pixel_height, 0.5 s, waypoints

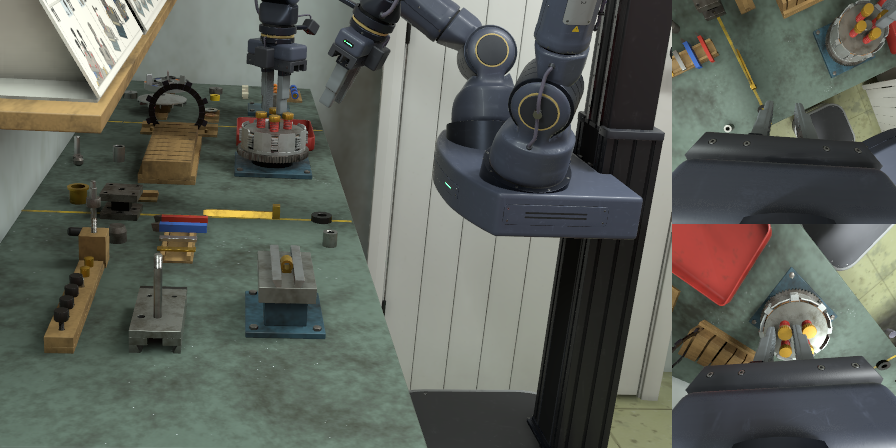R -91 393 1796, 0 100 0, 79 0 -62, 25. L 16 313 1532, -38 91 18, 42 -1 91, 30. Base. Camera 507, 2 33 94, 100 -7 0

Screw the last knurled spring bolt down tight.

R274104115500500500475 L332095194 B500500500
